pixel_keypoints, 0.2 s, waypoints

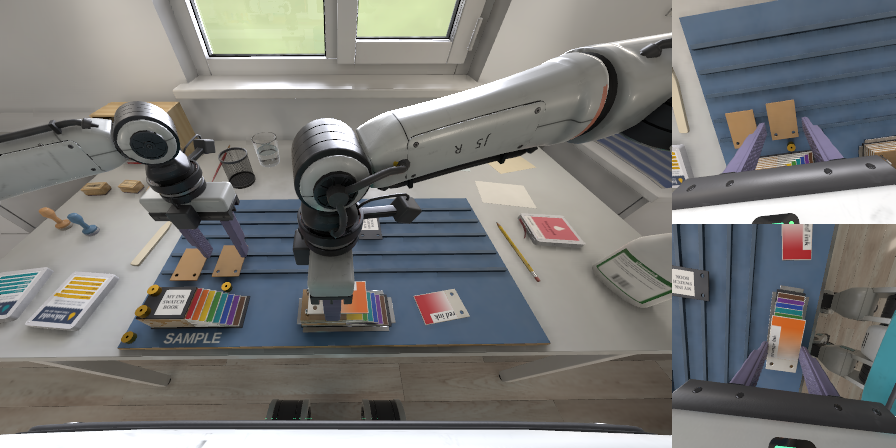R -6 122 386, 0 66 75, 1 75 -66, 57. L -236 55 478, 0 66 75, 100 -1 0, 66. Base. Head 0 49. Camera 458, 0 -66 -75

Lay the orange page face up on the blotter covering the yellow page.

R491546500493576496493636505 L363479504 B500500500
